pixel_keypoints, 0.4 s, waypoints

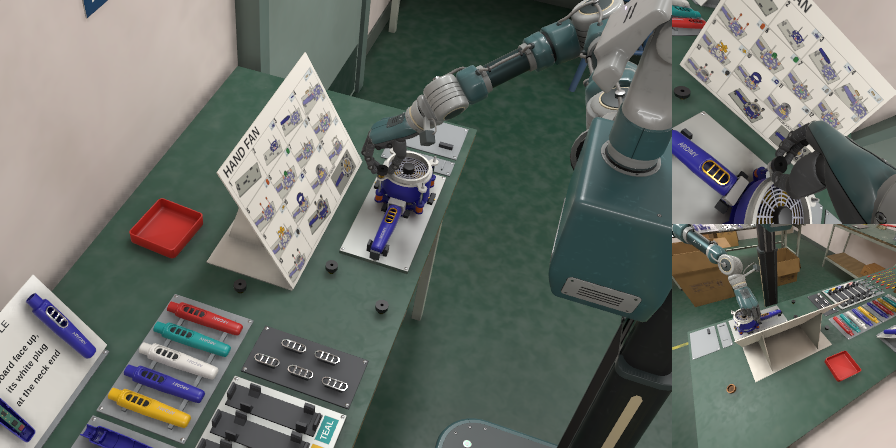R 101 -122 1666, -5 69 72, -97 -19 12, 17, tips 15 31 125, 24 64 125, 6 62 125, -10 43 56, -22 42 51. Base. Camera 1963, 5 -69 -72

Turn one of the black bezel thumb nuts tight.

R551348499549418497543410501t502514496i499491497m500494498r500500500l500500500 B500500500
